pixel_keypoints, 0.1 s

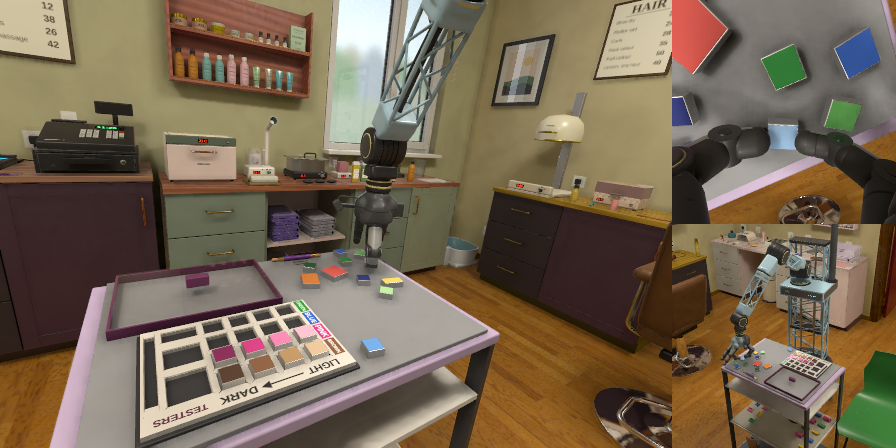R 84 91 791, -7 95 30, 4 -29 96, 21, tips 0 -24 157, 30 120 161, 0 20 159, -30 120 161. Base. Camera 329, 8 -96 -28

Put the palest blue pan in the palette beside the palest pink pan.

R537474482532547491532541474t500503499i500492506m500496498r500492506 B500500500
